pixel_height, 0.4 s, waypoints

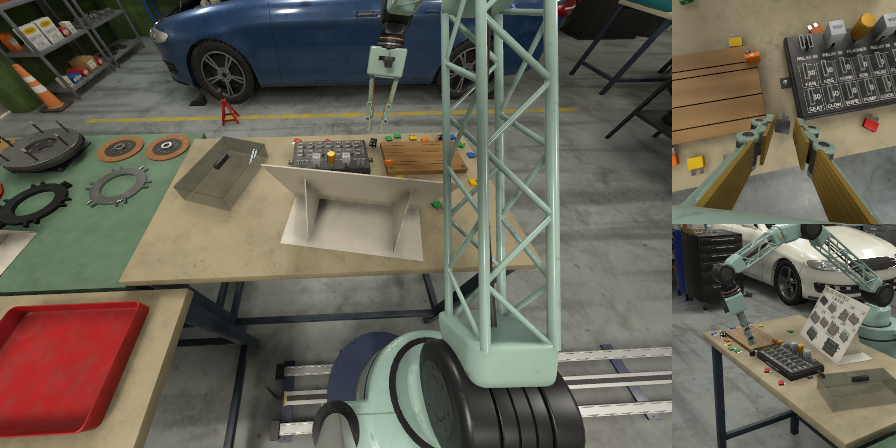R 157 495 828, -9 94 -33, -96 0 27, 33. Camera 583, 0 82 58, 100 0 0

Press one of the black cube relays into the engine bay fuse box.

R374134047500503500500
